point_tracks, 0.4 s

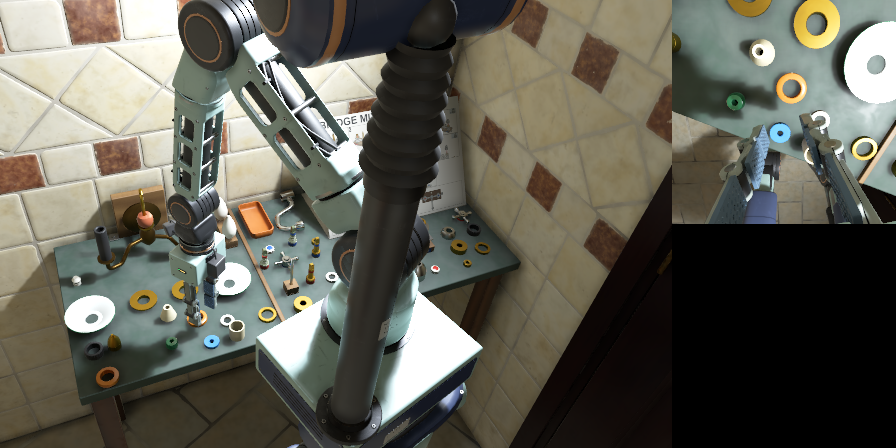R -272 170 1219, -10 73 67, 45 -57 69, 40. Base. Camera 1049, 9 -74 -67
0: (198.2, 266.0, 1.138)
1: (192.5, 316.5, 1.198)
2: (210.4, 296.8, 1.239)
base: (0.000, 0.000, 0.000)

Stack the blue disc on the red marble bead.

0: (206.4, 282.1, 1.133)
1: (200.3, 332.3, 1.192)
2: (218.2, 312.2, 1.234)
